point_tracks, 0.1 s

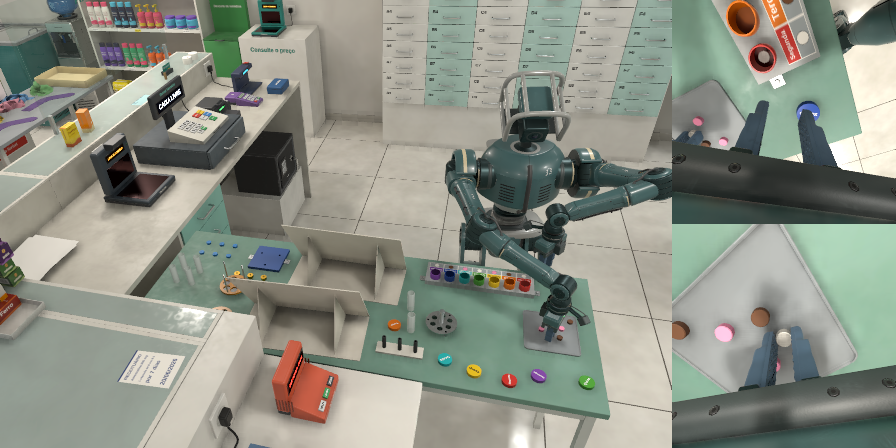R 685 356 1664, 5 81 59, -60 50 -63, 16. L 713 140 1773, 5 81 59, 79 -39 46, 34. Base. Camera 1335, -6 -80 -60
0: (556.6, 307.6, 1.593)
1: (551.0, 330.6, 1.675)
2: (547.1, 337.8, 1.652)
10: (550.9, 236.3, 1.702)
11: (548.8, 260.8, 1.786)
12: (539.2, 267.5, 1.761)
base: (0.000, 0.000, 0.000)

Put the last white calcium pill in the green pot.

0: (556.7, 305.3, 1.588)
1: (551.0, 328.7, 1.670)
2: (547.3, 335.4, 1.649)
10: (550.8, 236.3, 1.702)
11: (548.8, 260.8, 1.786)
12: (539.2, 267.5, 1.761)
